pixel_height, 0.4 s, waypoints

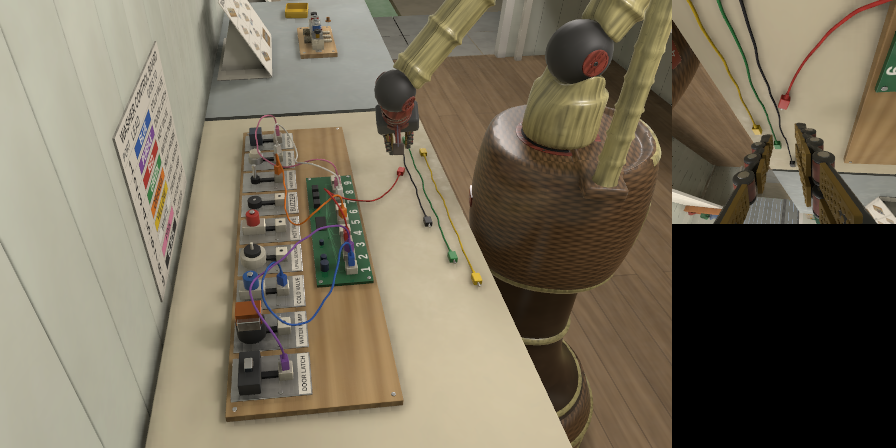R 146 693 1202, 13 78 61, -99 13 4, 27. Base. Camera 807, -1 62 79, 100 1 0

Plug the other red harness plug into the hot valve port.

R398149084498543516500 B500500500
